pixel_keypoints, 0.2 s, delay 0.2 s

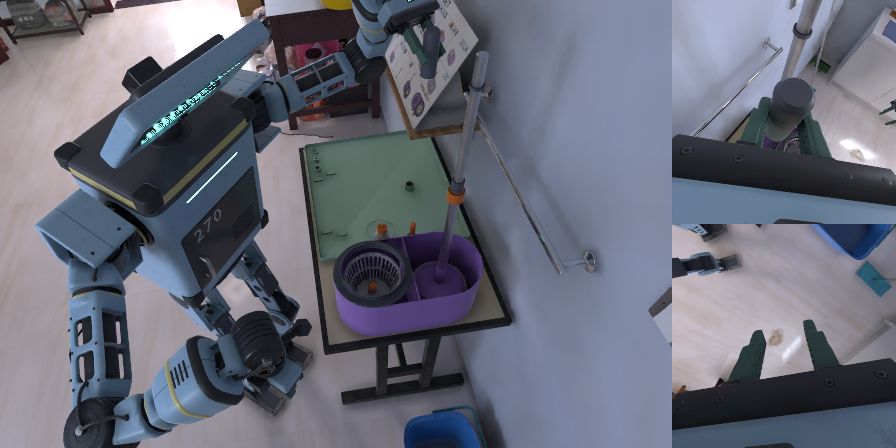R -112 318 892, 7 63 78, 83 39 -39, 45. L 191 -341 905, 48 88 -1, -84 45 -30, 32. Base. Camera 1959, -7 -63 -77

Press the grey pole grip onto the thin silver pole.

R432702500 L586129387615208391622202381 B500500500
